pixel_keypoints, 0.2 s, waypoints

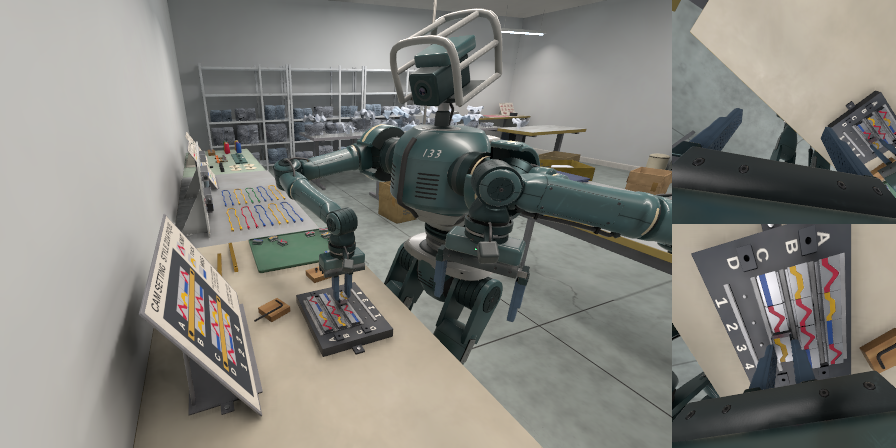R 16 187 890, 0 93 38, -93 14 -34, 21. L 238 132 574, 0 93 38, -82 -22 53, 110. Base. Camera 574, 0 -92 -38

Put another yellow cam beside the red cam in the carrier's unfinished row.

R505546502510603500500607504 B500500500
